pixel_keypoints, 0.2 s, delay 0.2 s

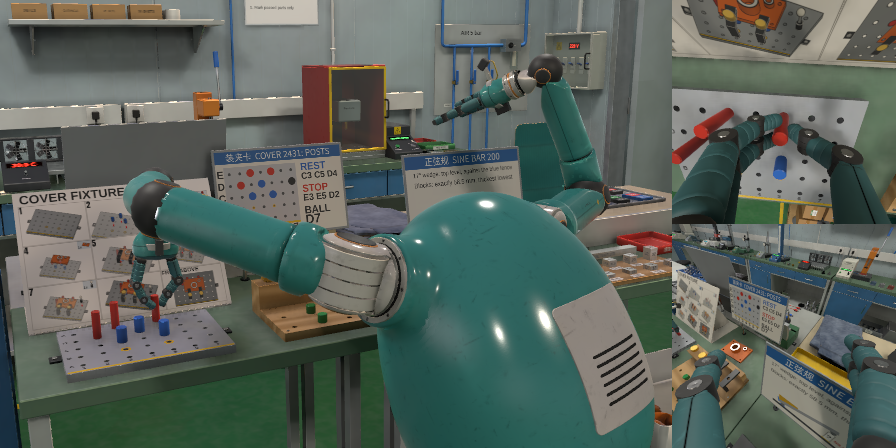R 266 -253 1700, -76 30 57, 49 -31 81, 126, tips 0 -75 146, 12 74 147, -12 74 147. L -364 154 1497, -3 98 18, 91 -5 42, 5, tips 0 11 144, 12 -10 146, -12 -11 146. Base. Camera 547, -1 -97 -23

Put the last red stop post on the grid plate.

R659304500 L320526500329612501313614499t500505500i500495500m500495500 B500500500
